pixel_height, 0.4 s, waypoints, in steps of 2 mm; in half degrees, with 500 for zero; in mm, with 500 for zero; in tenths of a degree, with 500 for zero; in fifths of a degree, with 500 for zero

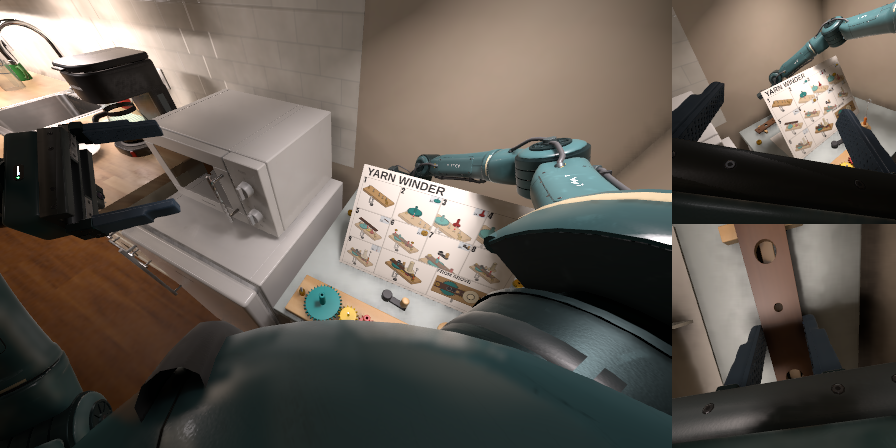R 224 574 573, -21 97 11, 37 -2 93, 37. L -223 162 238, 89 7 44, 39 38 -84, 110. Base. Head -28 49. Camera 1421, 0 75 66, 100 0 0

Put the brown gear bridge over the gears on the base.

R398207429499500501490 L156165630 B500500500
